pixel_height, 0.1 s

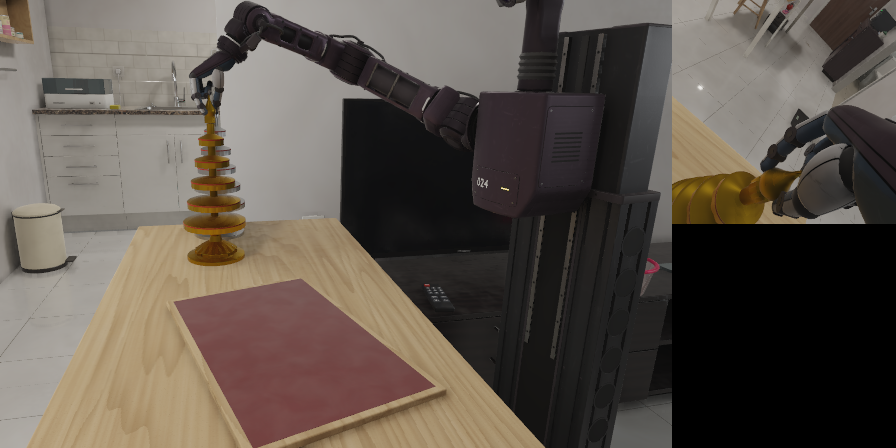R -260 53 1038, 0 100 0, -96 0 -27, 3, tips 1 27 105, 25 47 105, 6 38 59, -8 35 53, -18 34 48. Base. Camera 372, 1 27 96, 100 -2 0

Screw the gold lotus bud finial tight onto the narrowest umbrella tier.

R207108319500500500497t515511498i493487494m500500499r500500499l500500500 B500500500
